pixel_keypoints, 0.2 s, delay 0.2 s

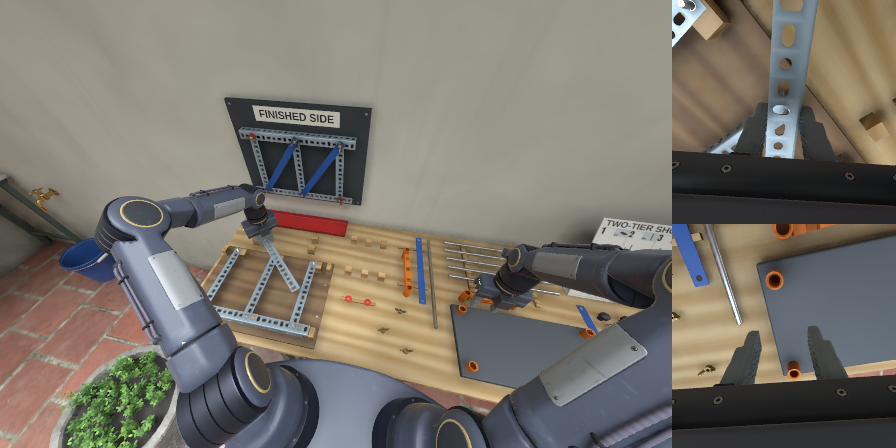R 427 235 647, 0 68 73, 96 22 -20, 44. L -266 65 856, 0 68 73, 82 -42 39, 30. Base. Camera 1593, 0 -68 -73

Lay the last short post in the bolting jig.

L420496496430525493427531500 B500500500
